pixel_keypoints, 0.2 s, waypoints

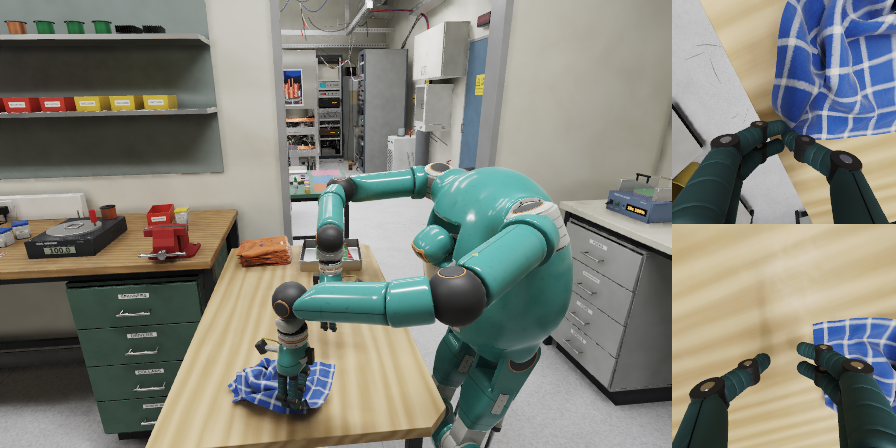R -12 261 1024, 1 96 29, -20 29 -94, 28, tips 0 -24 145, 12 22 147, -12 22 146. L -82 367 799, 2 95 32, 34 -31 89, 0, tips 0 7 142, 12 -6 144, -12 -6 144. Base. Camera 668, -2 -95 -32

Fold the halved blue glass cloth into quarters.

R492592476494648474492661480t500500499i500500500m500500500 L458689501t500477485i500518490m500519490 B500500500
